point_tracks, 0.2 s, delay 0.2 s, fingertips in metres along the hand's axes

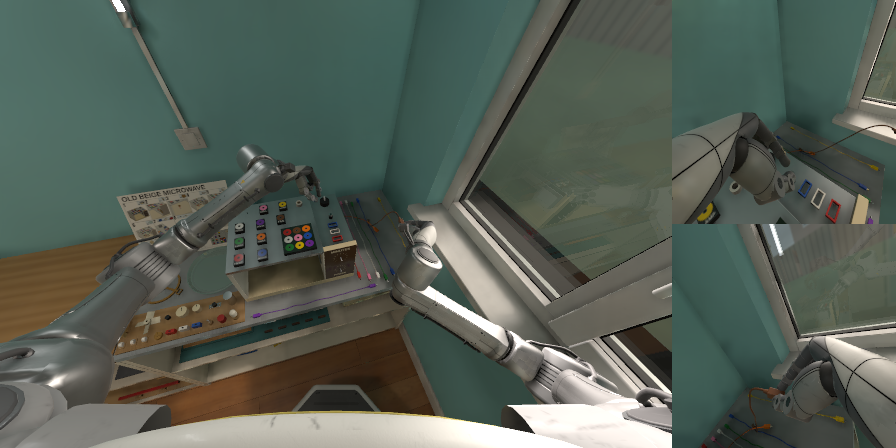R 221 3 717, -31 -22 92, 92 -33 23, 1, tips 16 38 134, 17 60 135, 7 49 68, -11 47 60. L -63 -92 744, 46 70 55, -32 71 -63, 1, tips 17 -37 131, 19 -61 131, 7 -47 78, -11 -44 69. Base. Head 0 49. Camera 1637, 0 -66 -75
0: (430.5, 233.7, 0.607)
1: (401.2, 224.9, 0.715)
2: (406.6, 222.8, 0.720)
3 thumb: (0.016, 0.038, 0.134)
4 index: (0.017, 0.060, 0.135)
5 middle: (0.007, 0.049, 0.068)
6 ring: (-0.011, 0.047, 0.060)
10: (295.9, 164.8, 0.678)
11: (314.7, 197.2, 0.737)
12: (317.1, 193.2, 0.751)
13 thumb: (0.017, -0.037, 0.131)
14 index: (0.019, -0.061, 0.131)
15 middle: (0.007, -0.047, 0.078)
16 ring: (-0.011, -0.044, 0.069)
base: (0.000, 0.000, 0.000)
head: (0.001, 0.850)

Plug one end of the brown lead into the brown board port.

0: (423.3, 202.3, 0.615)
1: (394.8, 196.1, 0.720)
2: (400.0, 194.2, 0.725)
3 thumb: (0.016, 0.052, 0.130)
4 index: (0.020, 0.047, 0.131)
5 middle: (0.007, 0.048, 0.068)
10: (308.6, 164.4, 0.712)
11: (323.6, 197.9, 0.763)
12: (328.6, 190.6, 0.788)
13 thumb: (0.014, -0.024, 0.135)
14 index: (0.016, -0.077, 0.135)
15 middle: (0.007, -0.046, 0.080)
16 ring: (-0.011, -0.043, 0.071)
head: (-0.001, 0.850)
